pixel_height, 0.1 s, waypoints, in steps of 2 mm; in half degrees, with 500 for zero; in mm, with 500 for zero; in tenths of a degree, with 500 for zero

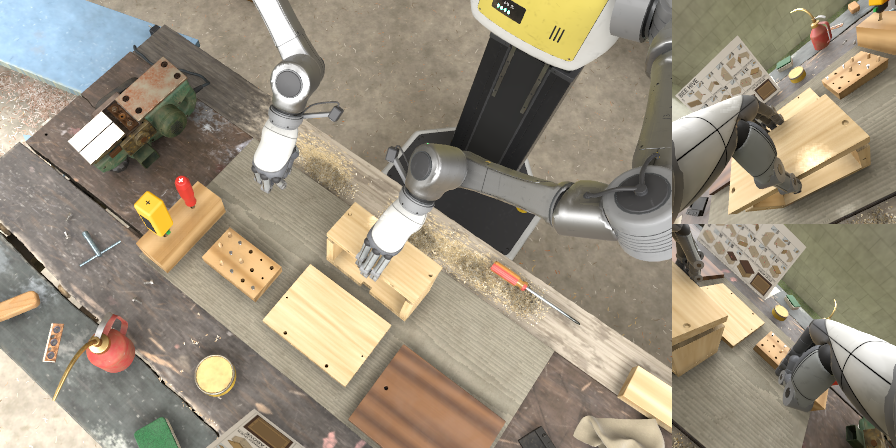R -91 1071 553, 0 100 0, -45 0 -89, 0, tips 22 48 87, 19 51 134, 7 47 81, -10 43 71. L 108 1093 421, 0 100 1, 63 -1 78, 83, tips 10 0 134, 25 -99 136, 7 -100 135, -11 -100 131. Base. Camera 2055, 2 92 40, 100 -2 0

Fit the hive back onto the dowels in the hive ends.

R280183492499500500500t500500500i500501500m500500500r500500500 L379248479499500501485t500451494i498527498m500516498r500507501 B500501500
